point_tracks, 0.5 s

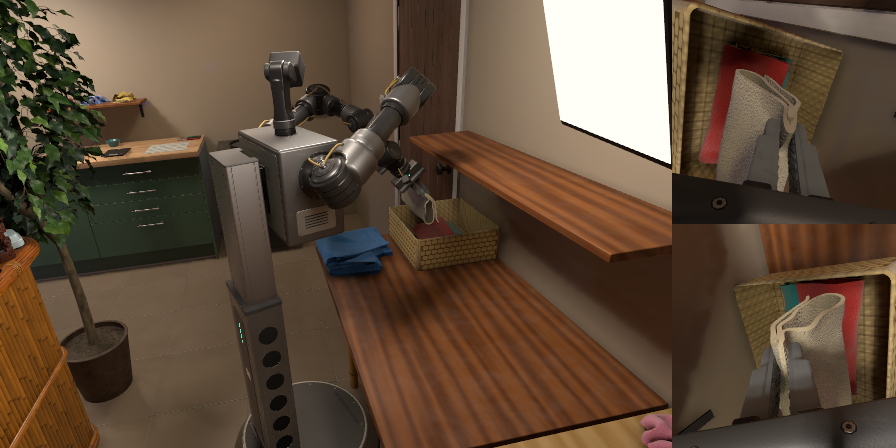R 313 -107 1539, 68 60 41, -69 71 11, 9. L 262 -191 1747, 68 61 42, 70 -71 -12, 9. Base. Camera 822, -6 -92 -40
0: (402.6, 170.5, 1.490)
1: (426.7, 189.8, 1.537)
2: (420.8, 195.7, 1.541)
10: (381.5, 155.1, 1.698)
11: (403.1, 172.5, 1.746)
12: (397.9, 177.8, 1.749)
base: (0.000, 0.000, 0.000)

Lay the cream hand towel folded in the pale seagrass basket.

0: (412.7, 179.1, 1.520)
1: (439.6, 193.5, 1.560)
2: (435.3, 199.1, 1.566)
10: (394.7, 162.0, 1.731)
11: (418.9, 174.9, 1.772)
12: (415.1, 180.0, 1.777)
base: (0.000, 0.000, -0.001)
